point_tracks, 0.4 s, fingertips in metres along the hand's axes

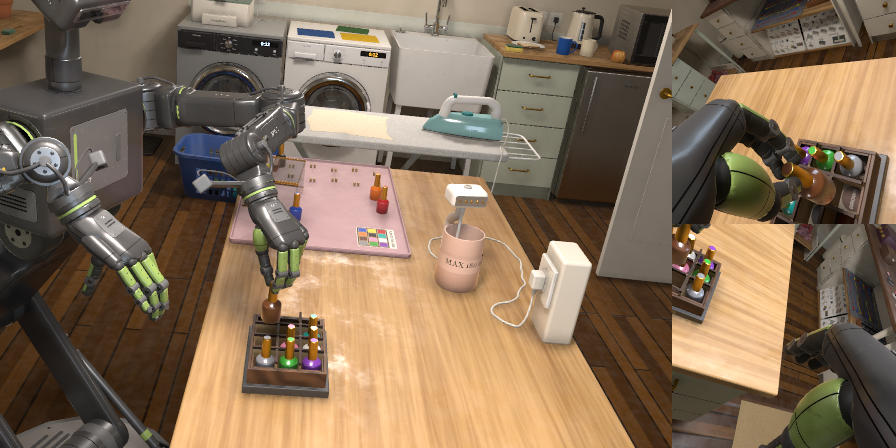R -309 106 1069, -10 91 41, 97 19 -18, 96, tips 15 -12 123, 21 106 124, 4 106 125, -13 107 122, -28 104 102. L -105 98 1239, -6 93 37, -72 -30 63, 5, tips 15 -37 124, 24 -60 126, 6 -55 124, -10 -43 56, -22 -42 51. Base. Camera 1626, 11 -91 -41
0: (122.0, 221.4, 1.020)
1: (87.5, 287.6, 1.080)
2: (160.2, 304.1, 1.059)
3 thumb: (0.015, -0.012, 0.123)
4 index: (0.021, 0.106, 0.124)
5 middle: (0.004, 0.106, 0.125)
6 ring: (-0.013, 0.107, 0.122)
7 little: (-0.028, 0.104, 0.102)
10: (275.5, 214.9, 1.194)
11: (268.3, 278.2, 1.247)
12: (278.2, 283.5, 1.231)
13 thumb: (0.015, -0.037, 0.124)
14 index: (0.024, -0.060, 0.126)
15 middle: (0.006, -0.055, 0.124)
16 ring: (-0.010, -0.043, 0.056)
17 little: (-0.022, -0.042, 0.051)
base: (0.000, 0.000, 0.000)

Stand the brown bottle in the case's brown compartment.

0: (122.3, 220.7, 1.021)
1: (87.7, 287.0, 1.080)
2: (160.4, 303.4, 1.060)
10: (273.0, 216.4, 1.189)
11: (266.9, 280.7, 1.239)
12: (274.8, 284.8, 1.226)
13 thumb: (0.015, -0.044, 0.121)
14 index: (0.023, -0.055, 0.124)
15 middle: (0.006, -0.052, 0.122)
16 ring: (-0.010, -0.043, 0.055)
17 little: (-0.021, -0.042, 0.051)
